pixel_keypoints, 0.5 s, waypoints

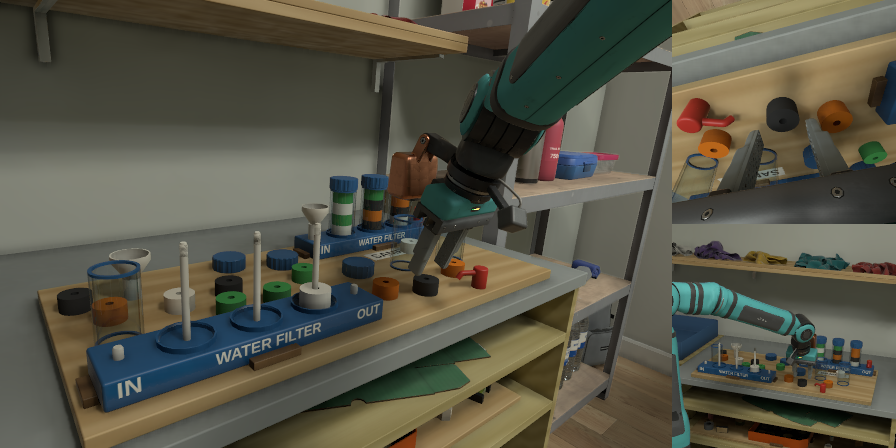R 136 54 632, -27 81 51, -79 11 -61, 47. Camera 267, 5 -97 -25

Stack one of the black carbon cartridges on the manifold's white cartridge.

R626476511606572510575585510
